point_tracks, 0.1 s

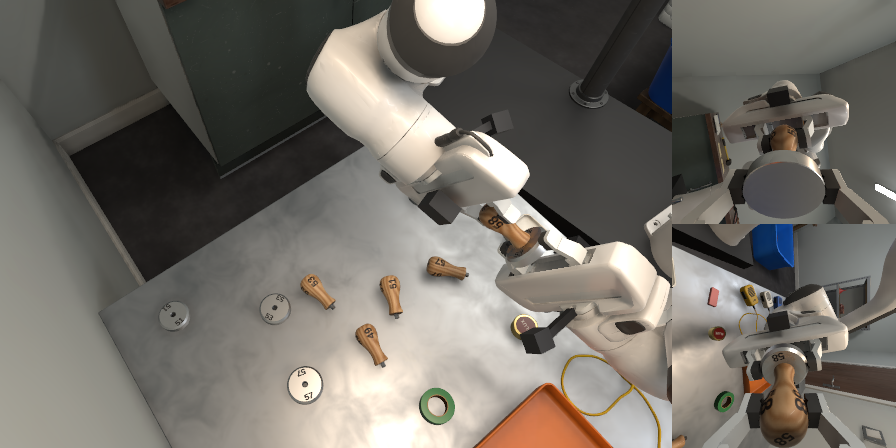R 195 -11 590, 76 63 15, 25 -6 -97, 33. L 240 28 599, -76 -63 -15, 36 -21 -91, 57. Camera 796, 0 -48 -88
0: (422.2, 149.7, 0.571)
1: (482.6, 215.3, 0.615)
2: (507.3, 211.8, 0.564)
10: (593.4, 304.3, 0.617)
11: (552.0, 239.9, 0.563)
12: (506.8, 250.5, 0.634)

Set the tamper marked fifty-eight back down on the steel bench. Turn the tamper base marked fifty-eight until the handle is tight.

0: (422.0, 149.9, 0.572)
1: (486.4, 212.8, 0.611)
2: (503.0, 214.5, 0.568)
10: (594.0, 304.3, 0.616)
11: (550.8, 234.4, 0.573)
12: (507.3, 255.6, 0.624)
